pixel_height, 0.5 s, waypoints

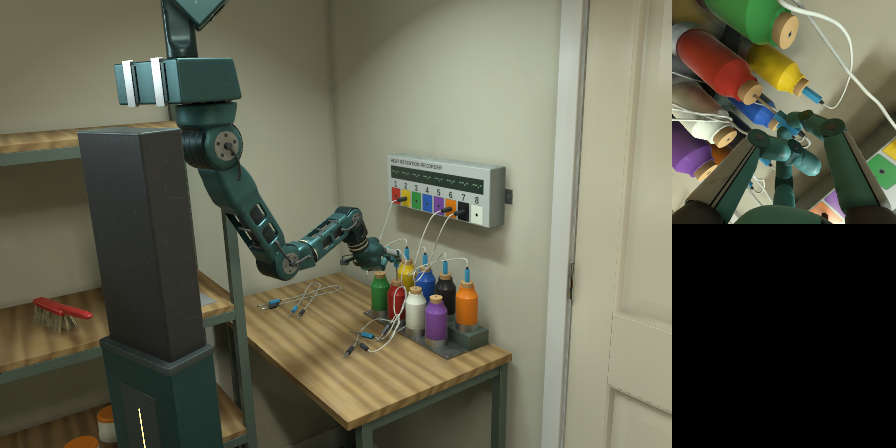R 145 546 1635, 67 46 58, 35 -89 31, 19, tips 0 29 106, 10 6 152, -11 6 152. Base. Camera 755, -1 25 97, 100 5 0

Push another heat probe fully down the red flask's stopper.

R392265195500500500496t500500501i481489488m518489488 B500500500
